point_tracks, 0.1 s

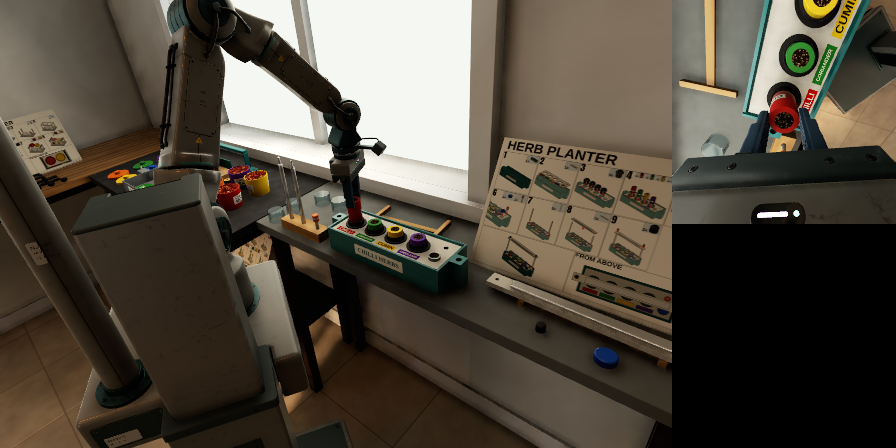R 44 -63 1068, 14 85 50, -37 52 -77, 35. Base. Camera 624, -14 -86 -50
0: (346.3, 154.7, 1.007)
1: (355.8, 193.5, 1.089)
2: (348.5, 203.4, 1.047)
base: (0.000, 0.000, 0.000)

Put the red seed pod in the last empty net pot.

0: (347.1, 160.5, 1.015)
1: (355.9, 199.3, 1.093)
2: (349.9, 207.8, 1.058)
